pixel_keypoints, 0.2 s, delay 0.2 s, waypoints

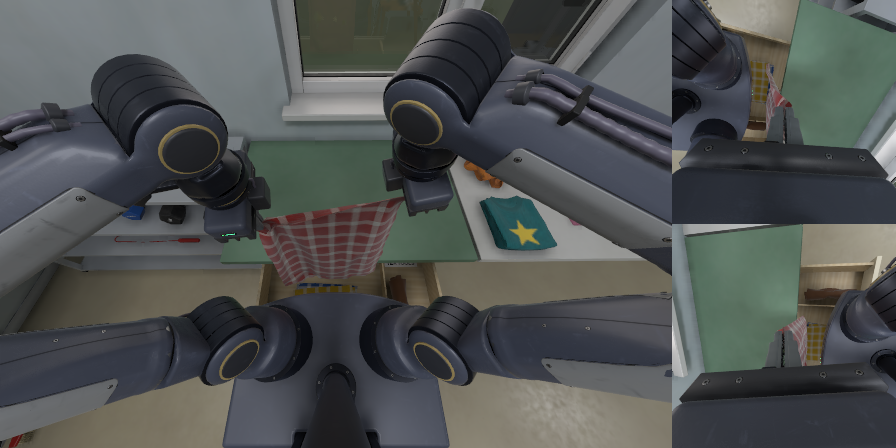R 128 -47 381, 22 26 94, 13 95 -29, 2. L -138 -3 385, -2 35 94, -14 -93 34, 2. Base. Head 0 60. Camera 1481, 0 -50 -87

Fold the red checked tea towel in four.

R574426618566467581568479585 L401464616425502579425515584 B500500500 E500499
